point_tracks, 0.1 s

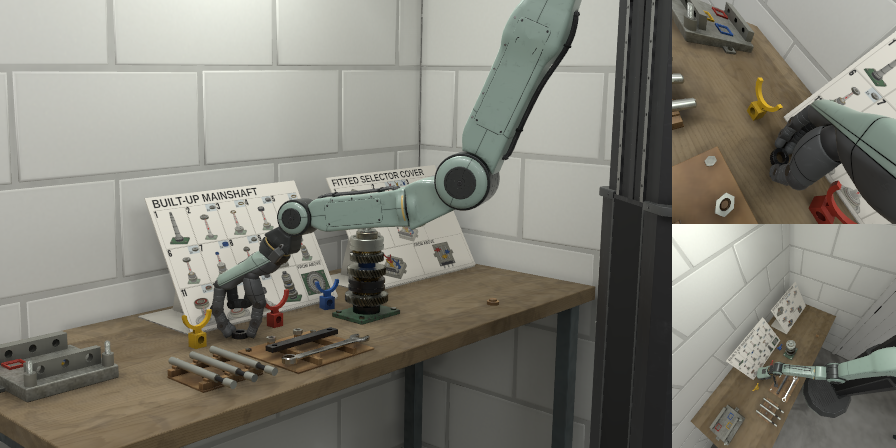R -194 209 1816, 0 98 18, -95 -6 30, 28, tips 20 30 149, 31 77 150, 8 78 150, -13 49 80. Base. Camera 1362, 0 -98 -17
0: (237.2, 268.7, 1.795)
1: (249.3, 328.2, 1.809)
2: (227.2, 326.0, 1.823)
3: (0.020, 0.030, 0.149)
4: (0.031, 0.077, 0.150)
5: (0.008, 0.078, 0.150)
6: (-0.013, 0.049, 0.080)
base: (0.000, 0.000, 0.000)

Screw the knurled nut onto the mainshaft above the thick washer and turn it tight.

0: (237.2, 269.2, 1.795)
1: (245.6, 328.2, 1.812)
2: (231.0, 326.8, 1.821)
3: (0.021, 0.045, 0.145)
4: (0.030, 0.071, 0.148)
5: (0.008, 0.072, 0.148)
6: (-0.013, 0.049, 0.076)
